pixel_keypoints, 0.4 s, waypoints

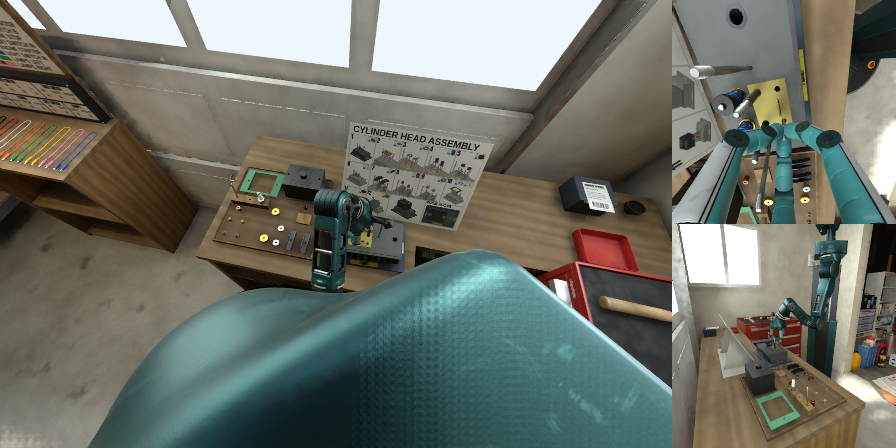R 50 34 752, 1 49 87, -76 57 -31, 1, tips 0 -9 152, 8 4 153, -8 5 152. Base. Head -39 61. Camera 1649, 0 -48 -88

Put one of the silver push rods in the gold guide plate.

R518484502519511504512521500t500499500i501501500m499501500 B500500500
